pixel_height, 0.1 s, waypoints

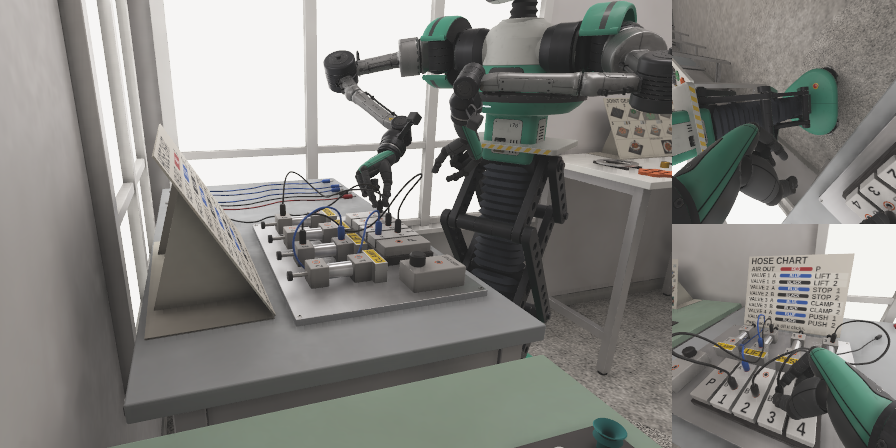R 101 275 1002, 15 79 -60, -95 -5 -31, 1, tips 16 36 125, 16 60 127, 7 45 64, -10 43 57, -22 42 52. L 251 216 1037, -53 75 40, -84 -50 -19, 15, tips 15 -26 124, 15 -67 125, 7 -43 74, -10 -40 66, -21 -39 59. Base. Camera 365, 0 31 95, 100 0 0

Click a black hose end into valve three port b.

R379200090500500500499t501513496i502486496m500499500r500499499l501499500 L443172150501500500501t500501501i500499500m500500500r500500500l500500500 B500500500
